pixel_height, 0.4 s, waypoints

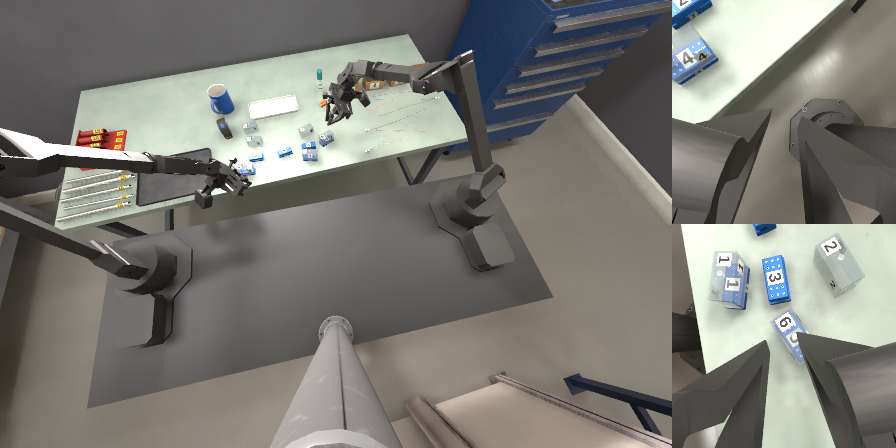R -26 663 685, -43 89 -13, -29 0 96, 20. L -303 658 408, 30 90 33, 75 0 -66, 20. Camera 779, 0 93 36, 100 0 0

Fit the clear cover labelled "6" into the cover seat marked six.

R335117155500499499499 L246181121499501501500
